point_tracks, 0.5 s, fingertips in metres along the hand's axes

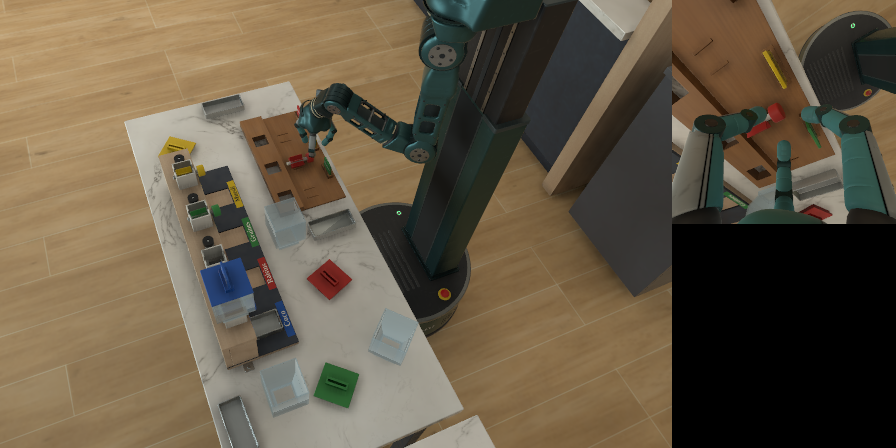R -65 -237 1677, -6 55 83, 80 53 -29, 48, tips 0 -32 152, 28 16 152, -28 16 152. Base. Camera 1347, 6 -55 -83
0: (314.6, 115.2, 1.576)
1: (304.3, 138.0, 1.686)
2: (322.3, 149.2, 1.667)
3 thumb: (0.000, -0.032, 0.152)
4 index: (0.028, 0.016, 0.152)
5 middle: (-0.028, 0.016, 0.152)
base: (0.000, 0.000, 0.000)

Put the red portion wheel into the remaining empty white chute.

0: (313.7, 125.0, 1.608)
1: (303.6, 146.7, 1.718)
2: (321.3, 157.9, 1.698)
5 middle: (-0.028, 0.017, 0.152)
